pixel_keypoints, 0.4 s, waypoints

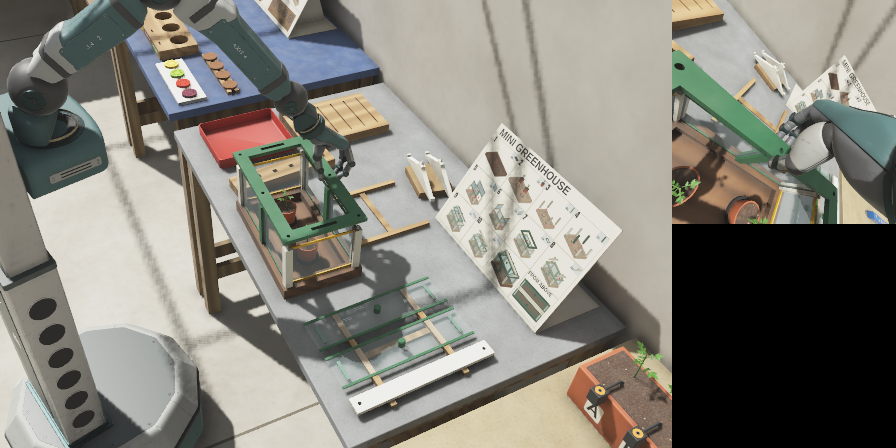R -15 -120 1665, -8 83 55, 93 -13 34, 24, tips 12 27 125, 24 65 124, 3 67 123. Base. Camera 1233, 5 -73 -68

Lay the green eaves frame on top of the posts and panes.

R497359500487428501498426498t502531490i498486495m501487495 B500500500
